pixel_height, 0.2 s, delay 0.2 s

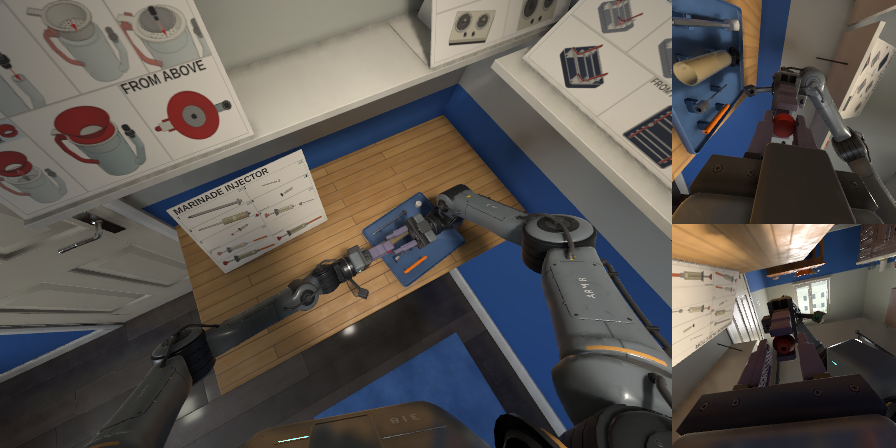R 173 703 204, -89 0 -45, 45 0 -89, 38. L 154 703 195, 89 0 45, 0 -100 0, 30. Base. Head -9 69. Camera 873, 0 93 36, 100 0 0

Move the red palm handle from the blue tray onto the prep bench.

R396242170502500496525 L383249168500500505470 B500500500 E500500
